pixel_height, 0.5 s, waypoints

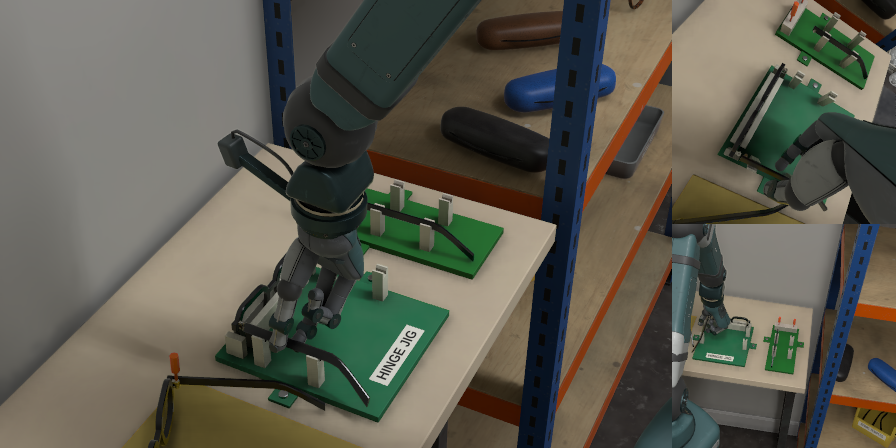R -64 725 754, -44 79 -43, 51 61 61, 7, tips 15 31 124, 16 62 126, 7 43 71. Camera 775, -2 62 79, 100 3 0

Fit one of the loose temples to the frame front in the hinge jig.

R287331060500500500499t500500500i500501500m500501503
